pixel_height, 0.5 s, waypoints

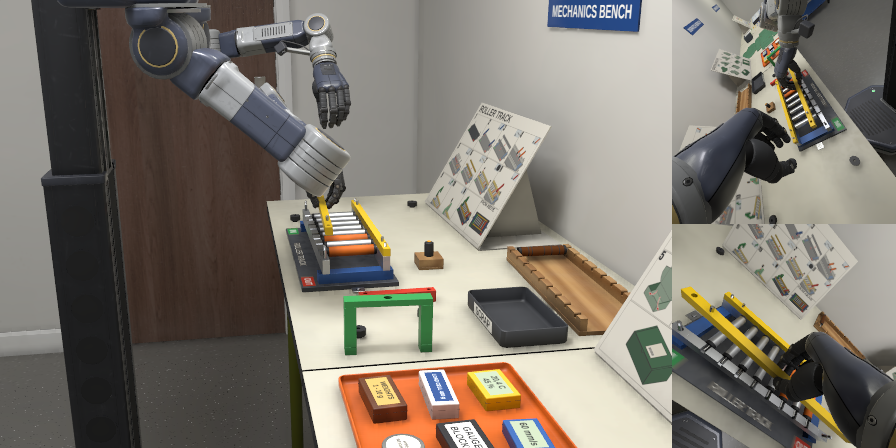R -36 388 1523, 1 100 0, 97 -1 26, 9, tips 16 35 124, 21 60 125, 4 58 125, -12 55 122, -28 56 109. L -31 262 1802, 0 100 0, -24 0 97, 26, tips 15 -26 125, 21 -67 126, 4 -67 125, -13 -68 122, -27 -69 109. Base. Camera 511, 0 28 96, 100 2 0

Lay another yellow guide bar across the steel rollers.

R312205114499500501491t501517494i500491497m501495497r500498499l500501500 L324120249500500500501t500500500i500500500m500500500r500500500l500500500 B500500500
